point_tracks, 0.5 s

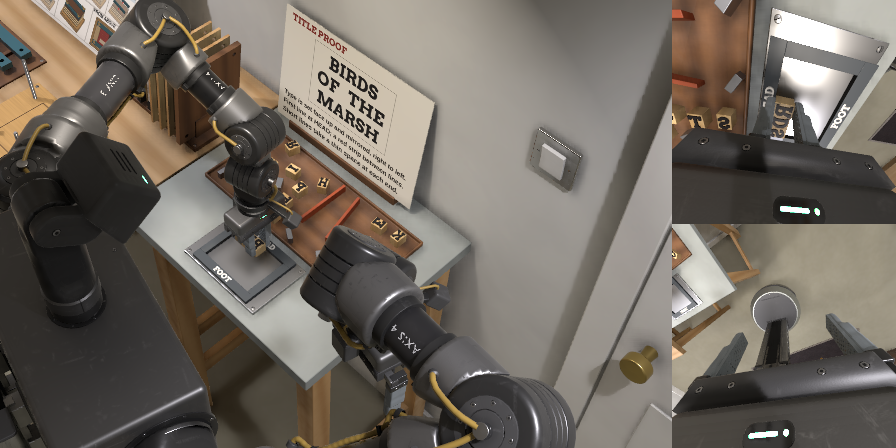R 39 186 1236, -1 61 79, 51 68 -52, 110. L -149 38 1825, -2 61 79, -72 54 -44, 25. Camera 2347, 1 -61 -79
0: (369.5, 317.9, 1.141)
1: (339.5, 330.5, 1.269)
2: (393.1, 407.5, 1.202)
10: (253.3, 203.3, 1.730)
11: (247.6, 249.8, 1.815)
12: (265.4, 236.7, 1.834)

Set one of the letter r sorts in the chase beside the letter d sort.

0: (369.4, 318.2, 1.141)
1: (339.4, 330.6, 1.269)
2: (392.9, 407.8, 1.201)
10: (253.2, 203.1, 1.734)
11: (244.5, 251.8, 1.815)
12: (268.2, 234.4, 1.842)
